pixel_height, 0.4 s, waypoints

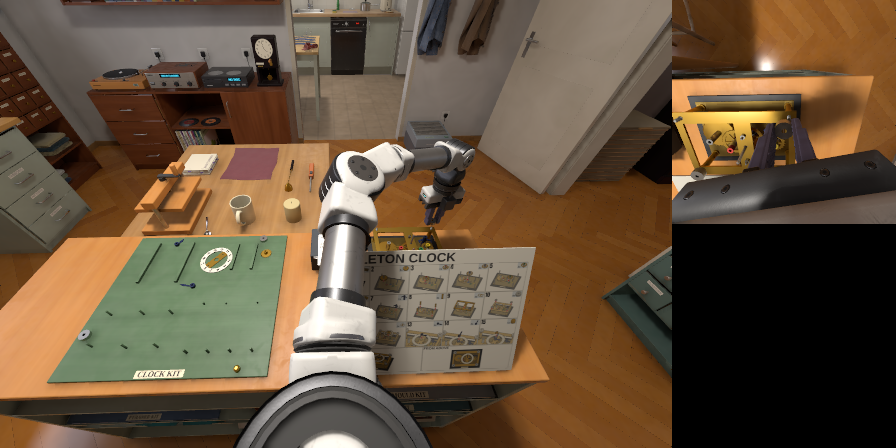R 298 556 568, -1 100 -1, 97 1 23, 22. Base. Camera 662, 0 71 70, 100 0 0

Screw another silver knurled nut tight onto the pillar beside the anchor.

R432221094500496500478 B500500500
